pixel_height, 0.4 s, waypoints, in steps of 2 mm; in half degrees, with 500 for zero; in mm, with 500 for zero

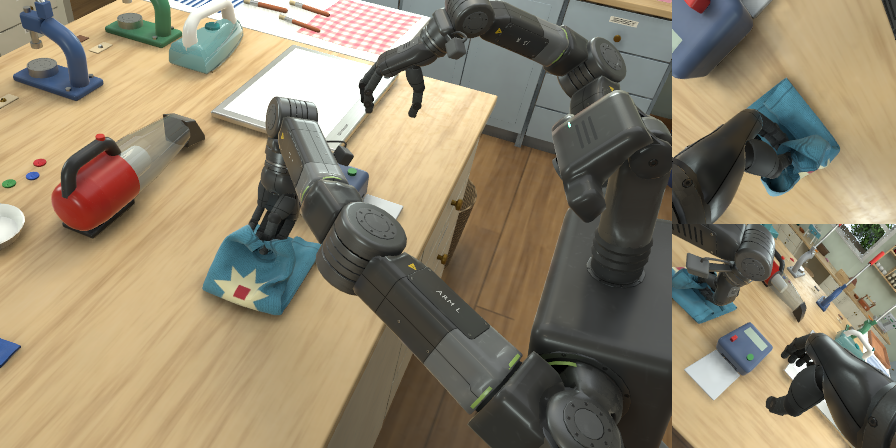R 147 577 995, 0 100 0, -99 0 13, 65, tips 15 7 124, 21 87 126, 4 87 125, -12 88 122, -28 90 109. L -65 719 744, -33 49 -80, -19 -87 -46, 2, tips 16 -39 123, 20 -57 125, 4 -56 125, -13 -51 122, -27 -53 109. Camera 1649, 5 66 75, 100 -7 0

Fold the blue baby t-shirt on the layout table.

Rt500500500i500500500m500500500r500500500l500500500 L268246464504500498498t501480492i500512495m500505497r500500500l500500500
